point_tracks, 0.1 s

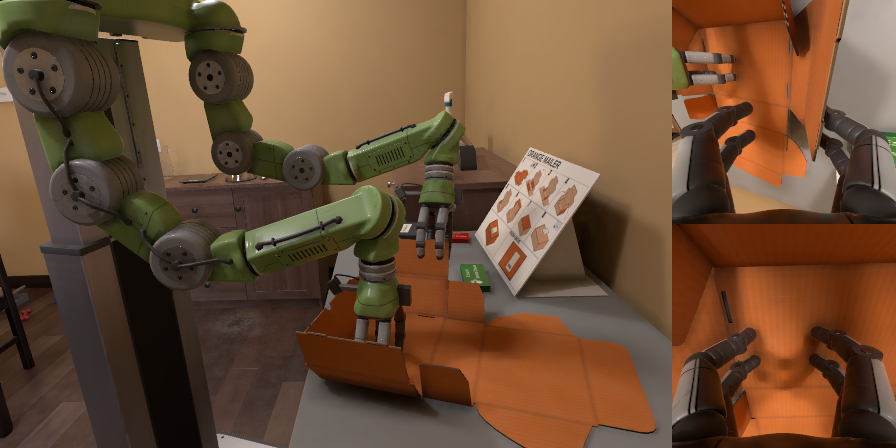R 80 226 750, 8 95 29, 38 -30 88, 60, tips 18 -38 147, 18 38 146, -18 38 147, -18 -38 146. L 201 60 896, -9 99 -9, 37 11 92, 69, tips 18 43 146, 18 -43 146, -18 -43 146, -18 44 147. Base. Camera 1255, -7 -96 -29
0: (377.8, 291.0, 0.716)
1: (374.8, 368.2, 0.715)
2: (388.0, 342.1, 0.785)
3: (0.018, -0.038, 0.147)
4: (0.018, 0.038, 0.146)
5: (-0.018, 0.038, 0.147)
6: (-0.018, -0.038, 0.146)
10: (437.1, 194.4, 0.906)
11: (436.6, 253.2, 0.937)
12: (429.5, 250.9, 0.854)
13: (0.018, 0.043, 0.146)
14: (0.018, -0.043, 0.146)
15: (-0.018, -0.043, 0.146)
16: (-0.018, 0.044, 0.147)
base: (0.000, 0.000, 0.000)

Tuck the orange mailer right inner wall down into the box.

0: (377.4, 299.2, 0.719)
1: (372.7, 377.9, 0.714)
2: (387.5, 347.9, 0.793)
3: (0.018, -0.039, 0.147)
4: (0.018, 0.047, 0.148)
6: (-0.018, -0.042, 0.148)
10: (466.1, 196.9, 0.865)
11: (465.8, 255.2, 0.911)
12: (461.0, 259.5, 0.828)
16: (-0.018, 0.043, 0.147)
base: (0.000, 0.000, 0.001)
